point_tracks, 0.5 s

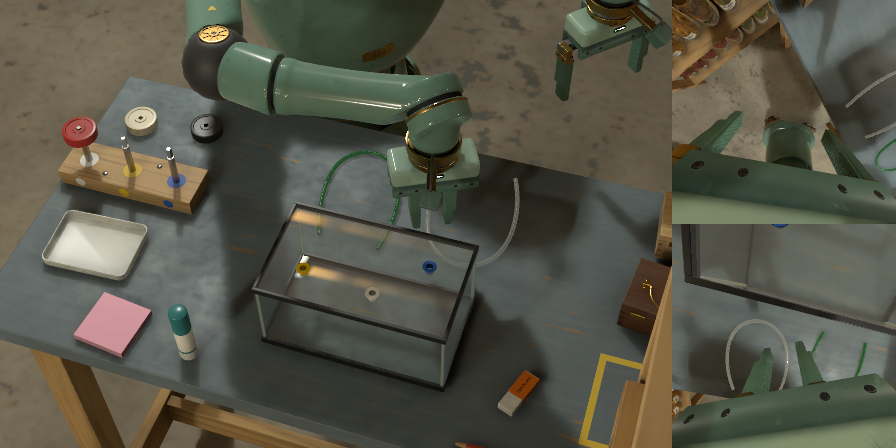R 128 -12 1500, 5 62 78, -99 13 -4, 32. L 372 -209 1581, 6 62 78, -90 36 -23, 110. Camera 1245, -6 -63 -78
0: (432.3, 154.4, 1.406)
1: (449.7, 211.8, 1.501)
2: (411.4, 216.9, 1.499)
10: (609.7, 9.5, 1.488)
11: (558.7, 90.7, 1.567)
12: (636.9, 60.0, 1.596)

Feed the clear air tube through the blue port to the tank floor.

0: (432.9, 158.0, 1.411)
1: (450.5, 215.2, 1.506)
2: (412.3, 220.3, 1.504)
10: (609.5, 9.4, 1.488)
11: (558.5, 90.6, 1.567)
12: (636.8, 59.9, 1.596)
